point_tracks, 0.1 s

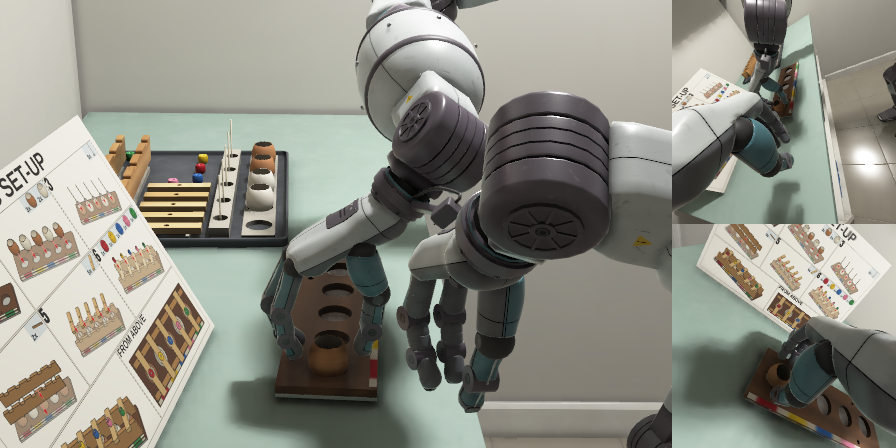R -8 126 1022, -1 92 39, -100 -3 5, 53, tips 21 21 153, 34 95 155, 9 94 155. L 104 129 786, -1 92 39, 41 36 -84, 20, tips 21 -38 153, 30 -78 155, 6 -78 154. Base. Camera 559, 2 -92 -38
0: (328.5, 237.5, 0.976)
1: (360.6, 339.0, 1.020)
2: (294.6, 336.5, 1.024)
3: (0.021, 0.021, 0.153)
4: (0.034, 0.095, 0.155)
5: (0.009, 0.094, 0.155)
10: (467.4, 246.1, 0.740)
11: (470.3, 387.7, 0.770)
12: (445.9, 364.4, 0.803)
13: (0.021, -0.038, 0.153)
14: (0.030, -0.078, 0.155)
15: (0.006, -0.078, 0.154)
base: (0.000, 0.000, 0.000)

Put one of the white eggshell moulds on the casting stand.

0: (328.6, 213.8, 0.979)
1: (360.5, 315.6, 1.024)
2: (294.7, 314.0, 1.026)
3: (0.022, 0.021, 0.153)
10: (467.5, 245.8, 0.740)
11: (470.6, 387.6, 0.769)
12: (445.8, 364.0, 0.803)
